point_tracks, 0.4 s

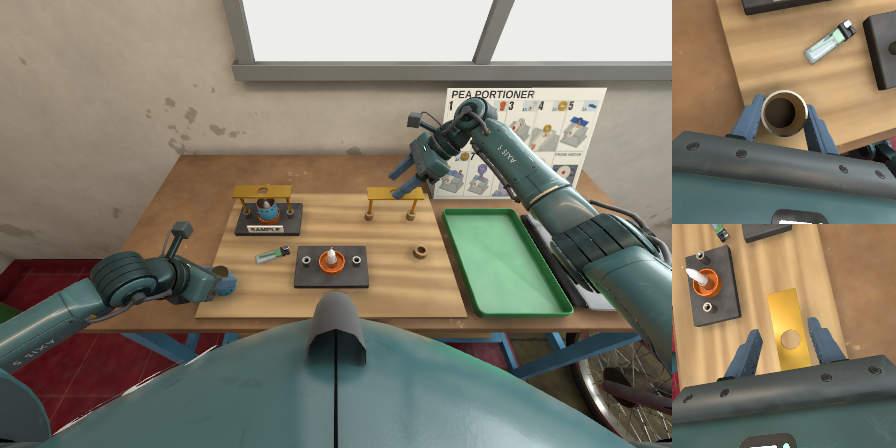R 146 -96 635, -59 52 62, 0 -77 64, 58. L -252 115 571, 22 18 96, 90 34 -27, 48. Base. Head 0 50. Camera 565, 0 -64 -77
0: (436.5, 148.8, 0.560)
1: (397.8, 194.4, 0.610)
2: (393.2, 172.9, 0.660)
10: (174.8, 276.8, 0.456)
11: (231.6, 282.3, 0.561)
12: (207.3, 269.8, 0.580)
base: (0.000, 0.000, 0.000)
head: (0.000, 0.872)

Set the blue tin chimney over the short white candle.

0: (436.7, 147.8, 0.561)
1: (398.4, 193.6, 0.612)
2: (393.7, 172.0, 0.661)
10: (174.7, 276.8, 0.456)
11: (230.9, 281.9, 0.562)
12: (207.9, 270.1, 0.579)
head: (-0.002, 0.870)
